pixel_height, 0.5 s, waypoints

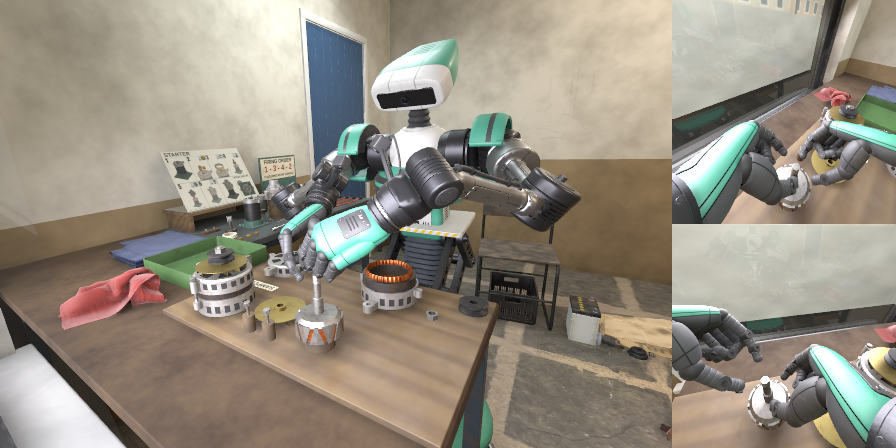R -55 227 536, 25 81 -53, -90 0 -43, 19, tips 15 23 125, 15 71 125, 6 43 74, -10 40 66, -21 39 60. L -30 193 488, -27 77 58, 90 0 43, 20, tips 15 -22 124, 15 -71 125, 7 -43 74, -10 -41 66, -22 -39 60. Base. Camera 371, -1 25 97, 100 5 0

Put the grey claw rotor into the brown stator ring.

R309278130501500500501t500500500i500500500m500501500r500500500l500500500 L321270167500500500499t500499500i500501500m500500500r500500500l500500500 B500500500
